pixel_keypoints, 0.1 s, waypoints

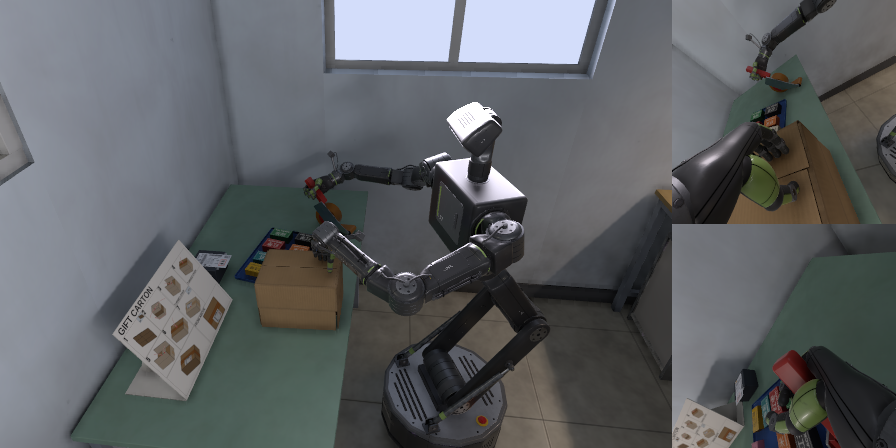R -135 -129 1965, -55 55 -63, -71 10 70, 1, tips 15 11 124, 19 28 98, 6 27 86, -8 25 85, -18 28 88. L -22 132 1521, 1 82 57, 10 57 -82, 43, tips 14 -19 124, 21 -76 125, 4 -79 125, -13 -80 122, -28 -82 109. Base. Camera 1177, -1 -82 -57

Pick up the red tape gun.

R484433500470453498465454502t500500500i499501498m500500496r500499494l503499497 L492517503493572499491551505t501503501i500497500m500500500r500500500l500500500 B500500500
